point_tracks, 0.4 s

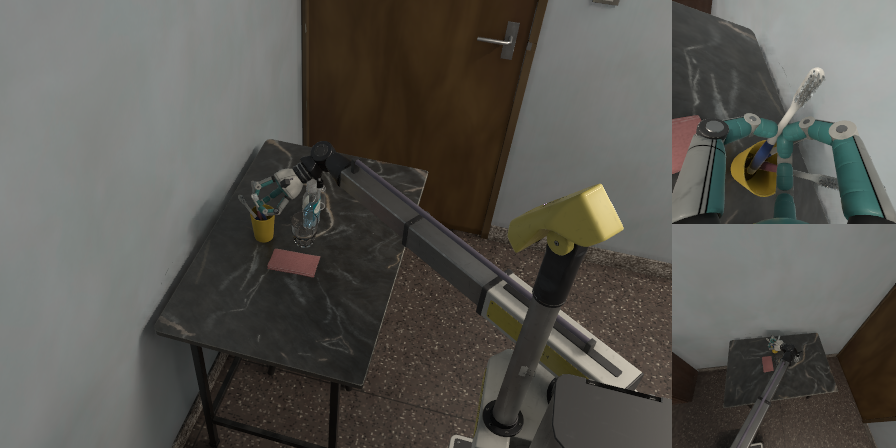R -230 -52 2010, -81 58 6, -49 -74 47, 4, tips 0 -16 133, 7 4 132, -5 4 133. Camera 1533, 3 -72 -70
0: (289.1, 181.0, 2.003)
1: (257.4, 208.1, 2.005)
2: (253.8, 202.1, 2.016)
3: (0.000, -0.016, 0.133)
4: (0.007, 0.004, 0.132)
5: (-0.005, 0.004, 0.133)

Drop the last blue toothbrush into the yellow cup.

0: (288.4, 181.5, 2.003)
1: (256.7, 208.4, 2.006)
2: (253.7, 203.4, 2.016)
3: (0.000, -0.011, 0.130)
4: (0.001, 0.001, 0.127)
5: (0.002, -0.002, 0.127)
